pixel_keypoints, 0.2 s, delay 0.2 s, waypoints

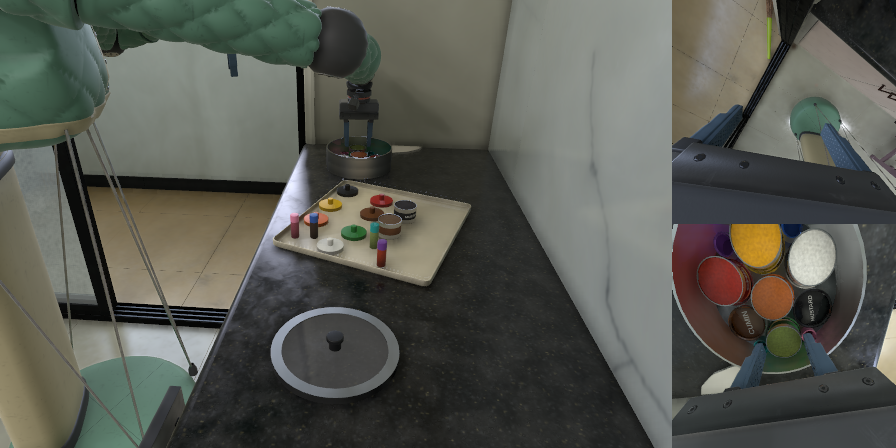R 64 -242 1414, -1 88 47, -100 0 -1, 53. L -310 -466 1438, -1 88 47, 24 46 -85, 110. Base. Camera 515, 0 -88 -47

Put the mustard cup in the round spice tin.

R526300463540363465510363464 L393203500398273500395262500 B500500500
